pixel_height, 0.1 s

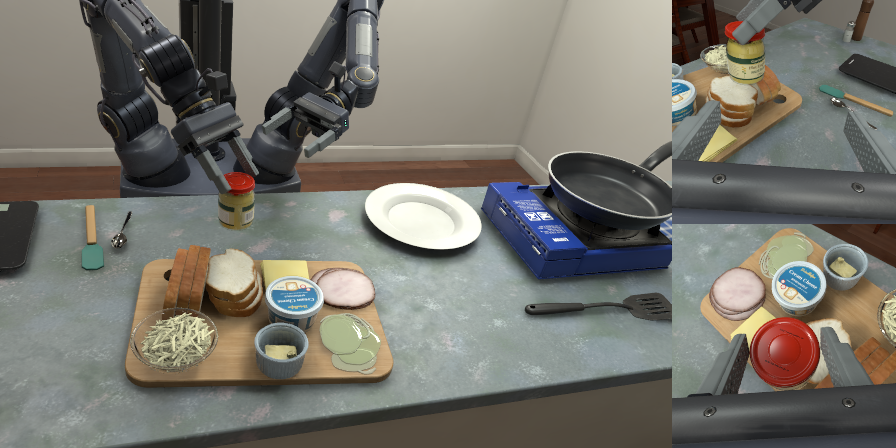R -102 522 876, 59 70 -39, -55 0 -83, 61. L -26 530 1061, -63 27 -73, -76 -1 65, 106. Camera 744, 7 56 83, 99 -13 0

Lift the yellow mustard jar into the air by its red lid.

R235161223500495500490 L270150196503497497496
